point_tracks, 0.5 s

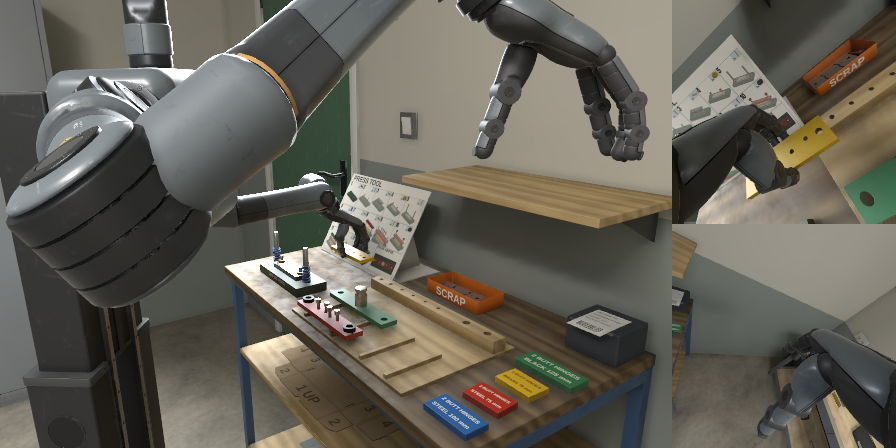R 199 -75 482, 3 96 27, 100 0 -9, 96, tips 17 -13 122, 29 106 123, 6 107 125, -18 107 121. L 46 78 1476, 4 96 26, -86 17 -49, 42, tips 16 -19 123, 26 -77 124, 6 -77 124, -15 -77 121. Base. Camera 590, -3 -96 -27
0: (559.5, 5.3, 0.450)
1: (484.7, 144.2, 0.487)
2: (612.8, 142.2, 0.477)
3: (0.017, -0.013, 0.122)
4: (0.029, 0.106, 0.123)
5: (0.006, 0.107, 0.125)
6: (-0.018, 0.107, 0.121)
10: (349.7, 209.4, 1.444)
11: (341.7, 252.2, 1.460)
12: (360.0, 248.0, 1.491)
13: (0.016, -0.019, 0.123)
14: (0.026, -0.077, 0.124)
15: (0.006, -0.077, 0.124)
16: (-0.015, -0.077, 0.121)
base: (0.000, 0.000, 0.000)

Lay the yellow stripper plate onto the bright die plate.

0: (559.5, 5.4, 0.449)
1: (484.6, 144.7, 0.486)
2: (613.0, 142.6, 0.475)
10: (314.2, 191.2, 1.478)
11: (308.7, 232.7, 1.498)
12: (322.8, 230.0, 1.522)
13: (0.019, -0.050, 0.113)
14: (0.024, -0.058, 0.120)
15: (0.006, -0.069, 0.122)
16: (-0.015, -0.072, 0.120)
base: (0.000, 0.000, -0.001)
